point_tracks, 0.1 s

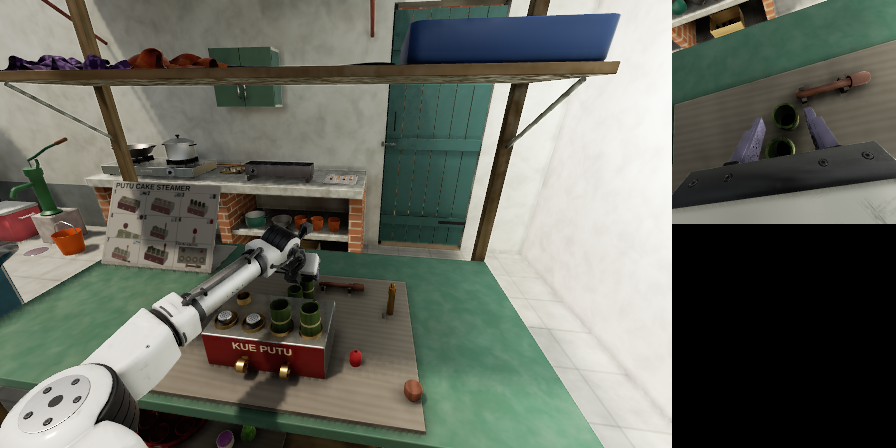R -87 140 769, 12 44 89, 98 8 -18, 56. Base. Head 20 24. Camera 540, 0 -91 -41
0: (292.2, 259.4, 0.663)
1: (290.4, 272.2, 0.776)
2: (316.7, 275.2, 0.763)
base: (0.000, 0.000, 0.000)
head: (0.351, 0.421)

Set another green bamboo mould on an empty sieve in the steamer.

0: (293.3, 263.4, 0.674)
1: (291.4, 275.4, 0.787)
2: (317.4, 278.5, 0.774)
